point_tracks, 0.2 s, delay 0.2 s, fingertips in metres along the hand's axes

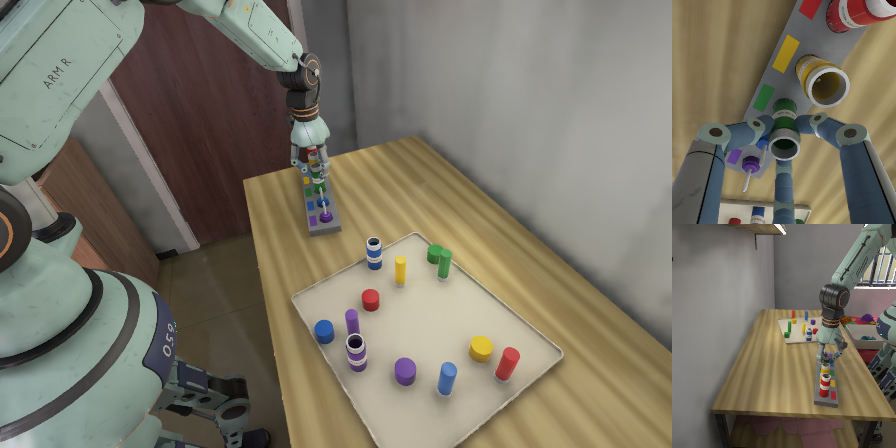R -52 -140 882, 11 75 65, 98 -17 3, 25, tips 0 -20 146, 17 11 146, -18 11 146. Base. Camera 551, -11 -75 -66
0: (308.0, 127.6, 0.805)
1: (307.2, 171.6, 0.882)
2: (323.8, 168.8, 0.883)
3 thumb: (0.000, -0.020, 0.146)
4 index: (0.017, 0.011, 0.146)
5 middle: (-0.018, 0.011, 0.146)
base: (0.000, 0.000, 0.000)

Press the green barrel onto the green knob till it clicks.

0: (307.8, 126.3, 0.803)
1: (309.9, 170.1, 0.880)
2: (320.8, 168.2, 0.880)
3 thumb: (0.000, -0.007, 0.141)
4 index: (0.002, 0.001, 0.138)
5 middle: (-0.003, 0.002, 0.138)
